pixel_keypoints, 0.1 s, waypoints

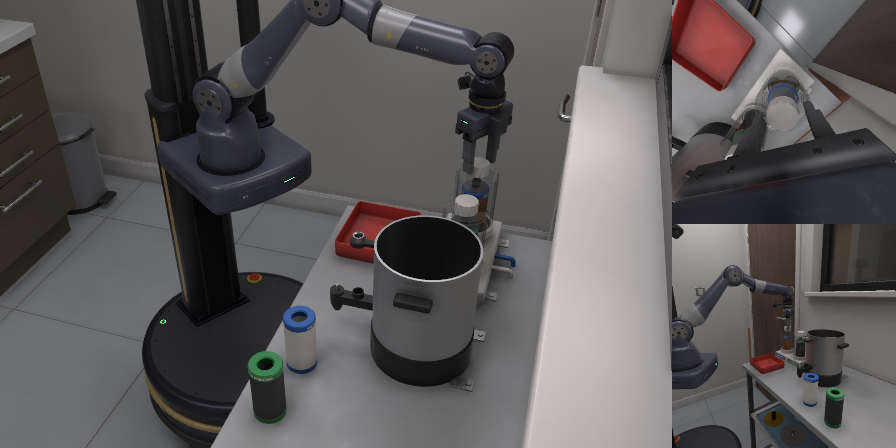R 289 -126 1440, 2 82 57, 78 -37 50, 56. Base. Camera 957, -1 -81 -59

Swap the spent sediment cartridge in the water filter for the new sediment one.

R648325500622407514660405488 B500500500
